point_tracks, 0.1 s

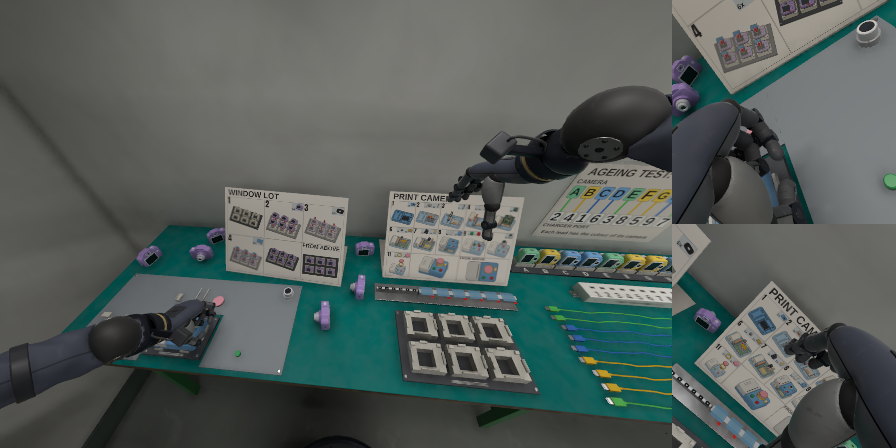R 261 -20 439, 0 76 65, -11 -64 76, 96, tips 15 -12 123, 21 106 124, 4 106 125, -13 107 122, -28 104 102. L -337 278 589, 12 76 64, -8 65 -75, 10, tips 17 -29 106, 18 -65 108, 6 -44 73, -10 -41 64, -21 -39 59. Base. Camera 657, 0 -76 -65
0: (496.8, 153.8, 0.361)
1: (486.5, 232.6, 0.395)
2: (453.1, 196.2, 0.483)
3: (0.015, -0.012, 0.123)
4: (0.021, 0.106, 0.124)
5: (0.004, 0.106, 0.125)
6: (-0.013, 0.107, 0.122)
7: (-0.028, 0.104, 0.102)
10: (181.3, 304.8, 0.512)
11: (203.9, 334.5, 0.578)
12: (209.7, 323.0, 0.601)
13: (0.017, -0.029, 0.106)
14: (0.018, -0.065, 0.108)
15: (0.006, -0.044, 0.073)
16: (-0.010, -0.041, 0.064)
17: (-0.021, -0.039, 0.059)
base: (0.000, 0.000, 0.000)

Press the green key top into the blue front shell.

0: (496.8, 153.9, 0.362)
1: (486.5, 232.7, 0.396)
2: (453.1, 196.3, 0.483)
10: (194.7, 313.1, 0.497)
11: (216.3, 342.7, 0.563)
12: (221.8, 330.6, 0.586)
14: (0.017, -0.064, 0.108)
15: (0.006, -0.044, 0.074)
16: (-0.010, -0.041, 0.065)
17: (-0.021, -0.039, 0.060)
base: (0.000, 0.000, -0.001)
